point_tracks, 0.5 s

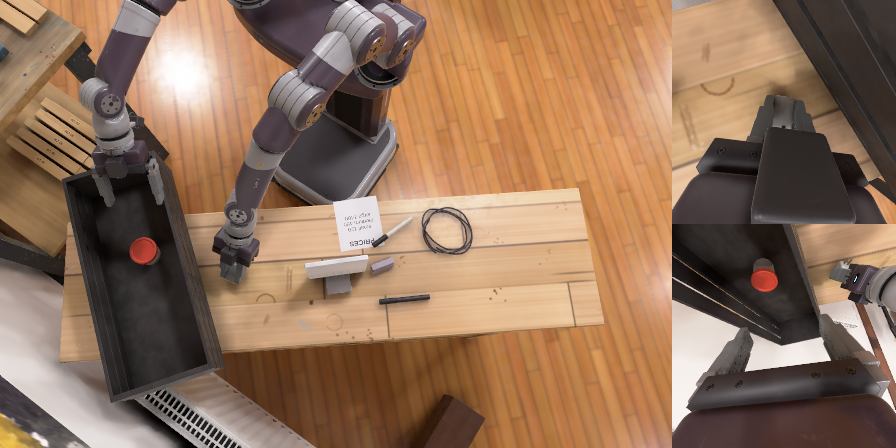R -423 -56 1120, 3 79 62, 100 -5 1, 94. L -250 120 1284, -22 71 67, -91 -39 12, 29. Camera 2194, -1 -25 -97
0: (117.3, 146.6, 1.046)
1: (106.4, 197.9, 1.120)
2: (160.7, 195.3, 1.120)
10: (236.3, 238.2, 1.204)
11: (222.4, 268.6, 1.287)
12: (240.4, 276.8, 1.281)

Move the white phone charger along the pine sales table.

0: (117.3, 146.8, 1.046)
1: (106.4, 198.0, 1.120)
2: (160.7, 195.5, 1.120)
10: (236.3, 238.2, 1.204)
11: (218.2, 266.6, 1.288)
12: (244.7, 278.7, 1.280)
